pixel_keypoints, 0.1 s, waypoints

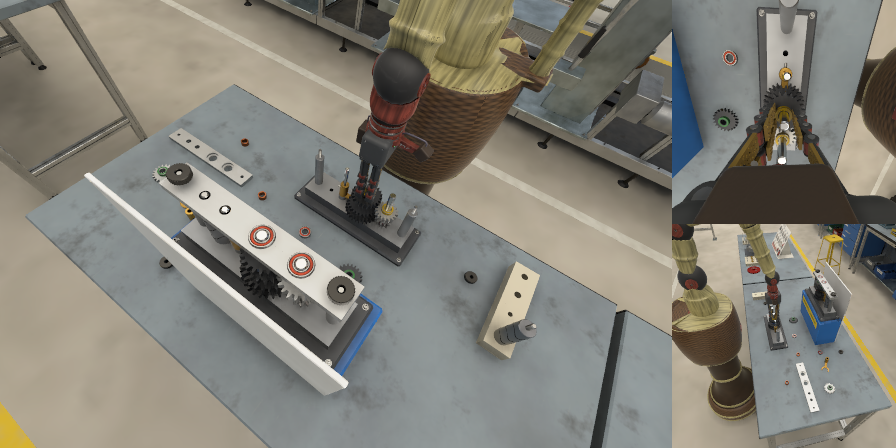R 76 -83 686, -7 51 86, 51 -72 47, 25. Base. Camera 675, 8 -51 -86

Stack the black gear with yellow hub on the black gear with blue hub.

R541393515529452521533443504 B501500500
